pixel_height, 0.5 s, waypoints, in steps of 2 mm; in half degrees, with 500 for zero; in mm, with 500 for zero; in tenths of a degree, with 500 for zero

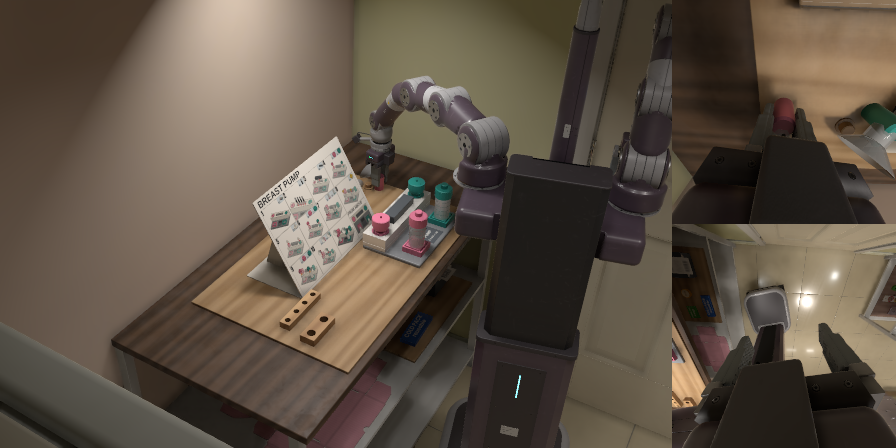R 803 1110 1766, 0 100 0, 95 0 -30, 94. L 142 1355 2140, 0 100 1, -65 0 -76, 30. Base. Camera 2250, 0 58 81, 100 0 0

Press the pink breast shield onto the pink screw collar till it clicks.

R631176570500500500500 L382165485500465500470 B500500500
